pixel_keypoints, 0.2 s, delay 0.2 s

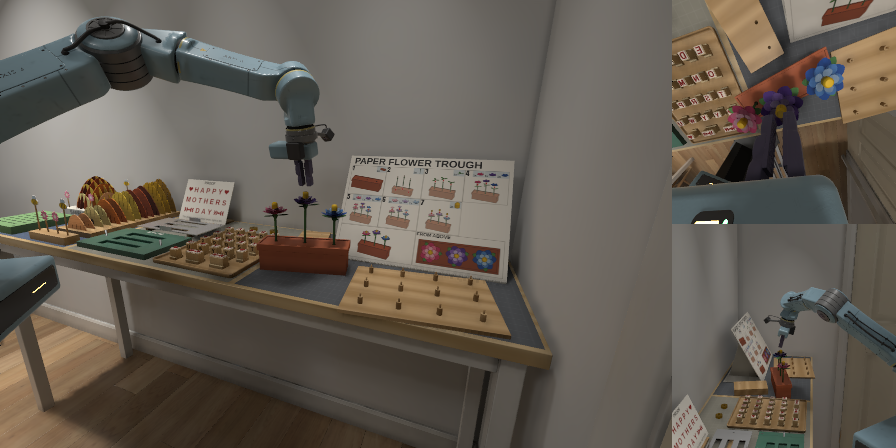R -66 -101 702, 9 89 45, 92 10 -38, 9. Camera 1084, 2 -97 -26

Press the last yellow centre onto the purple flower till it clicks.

R464353530463434500471435505
